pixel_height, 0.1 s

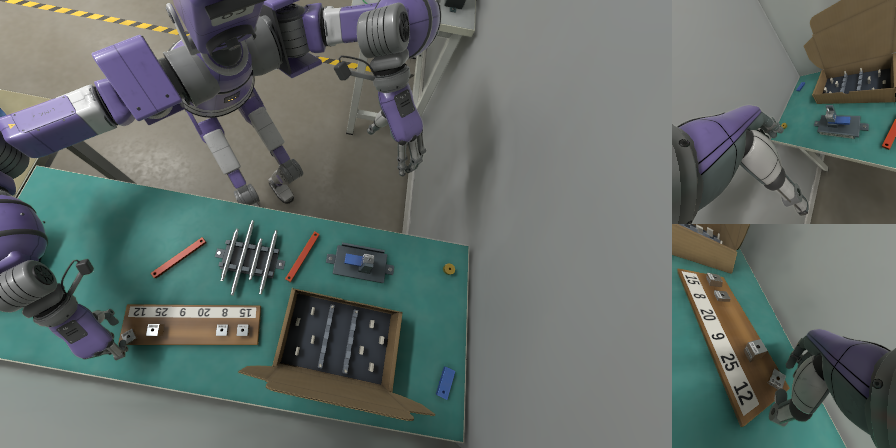R -439 760 -13, 1 100 0, 53 0 -85, 22, tips 17 21 107, 17 73 108, 6 43 75, -10 40 66. L 149 553 360, 0 100 0, -57 0 82, 96, tips 15 12 123, 21 -106 124, 4 -106 125, -13 -107 122. Base. Camera 801, 6 94 32, 100 -7 0

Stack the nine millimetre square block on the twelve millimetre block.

R122334036500500500501t500500500i500500500m500500500r500500500 L387149248 B500500500
